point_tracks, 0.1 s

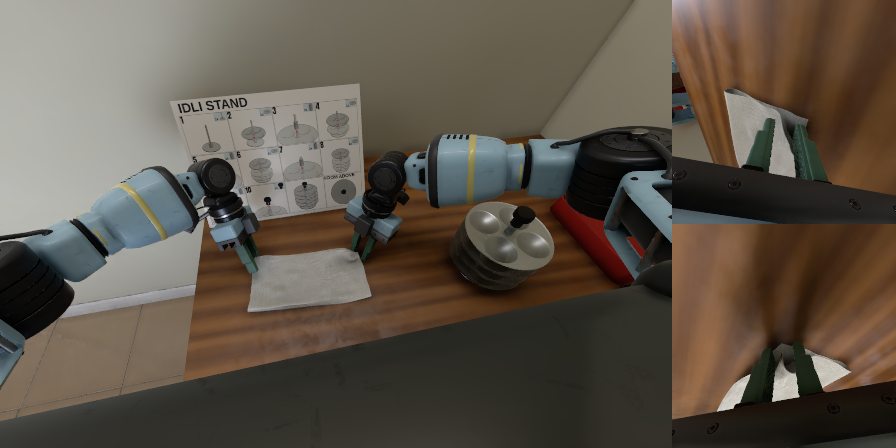R 57 63 623, -22 77 60, 78 51 -37, 22. L -186 90 599, 28 87 40, 2 -43 90, 22. Base. Camera 562, 0 -60 -80
0: (374.8, 209.2, 0.550)
1: (352.2, 244.9, 0.630)
2: (366.5, 254.6, 0.615)
10: (230.0, 216.0, 0.551)
11: (255.9, 257.4, 0.618)
12: (250.4, 267.7, 0.580)
base: (0.000, 0.000, 0.000)

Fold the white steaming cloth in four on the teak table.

0: (376.1, 206.0, 0.545)
1: (353.1, 242.4, 0.625)
2: (367.6, 252.1, 0.610)
10: (227.8, 212.1, 0.547)
11: (254.1, 254.2, 0.614)
12: (248.5, 264.4, 0.576)
